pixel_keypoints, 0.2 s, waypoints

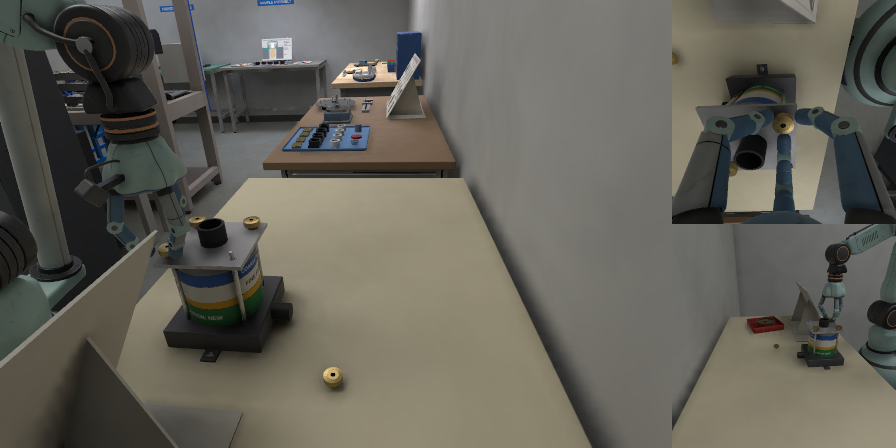R -237 27 523, 3 88 47, -78 -27 56, 29, tips 0 -22 146, 19 12 146, -20 11 147. Base. Camera 431, -5 -88 -47

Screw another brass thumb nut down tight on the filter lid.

R307409504342537512322525498t500503500i497498500m503498500 B500500500
